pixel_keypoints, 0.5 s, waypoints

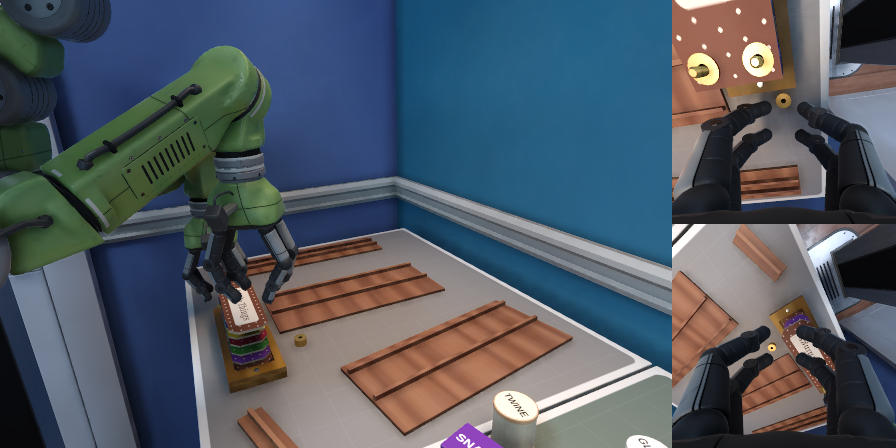R -108 84 551, 6 95 31, -99 1 16, 28, tips 18 -22 147, 18 22 147, -18 22 146, -18 -22 147. L -221 123 780, 5 95 31, -98 11 -17, 28, tips 18 22 146, 18 -22 147, -18 -22 146, -18 22 146. Base. Camera 386, -5 -95 -31

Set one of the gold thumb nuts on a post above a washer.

R408464500434592501405591499i500500500m500500500r500500500 L377524509372614508401608509t500500500i500500500m500500500r500500500
